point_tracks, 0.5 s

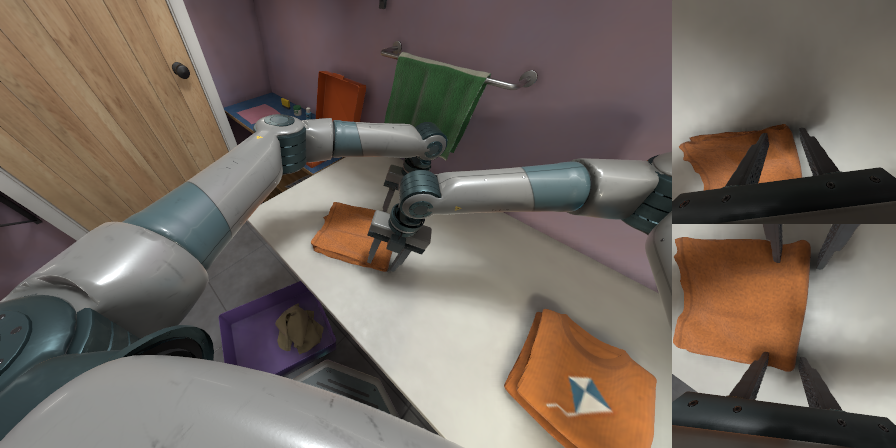R 128 104 617, -10 61 79, 94 33 -13, 55. L 185 -21 721, -13 68 72, 94 32 -14, 56. Base. Head 18 50. Camera 568, 0 -64 -77
0: (395.0, 236.1, 0.522)
1: (368.4, 255.9, 0.622)
2: (394.7, 265.5, 0.612)
10: (405.8, 186.9, 0.634)
11: (404.1, 220.4, 0.715)
12: (381.1, 212.8, 0.726)
base: (0.000, 0.000, 0.000)
head: (0.312, 0.874)

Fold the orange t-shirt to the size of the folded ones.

0: (394.4, 236.9, 0.525)
1: (368.0, 256.5, 0.625)
2: (394.2, 266.0, 0.615)
10: (405.0, 188.8, 0.639)
11: (403.5, 221.8, 0.720)
12: (380.7, 214.3, 0.731)
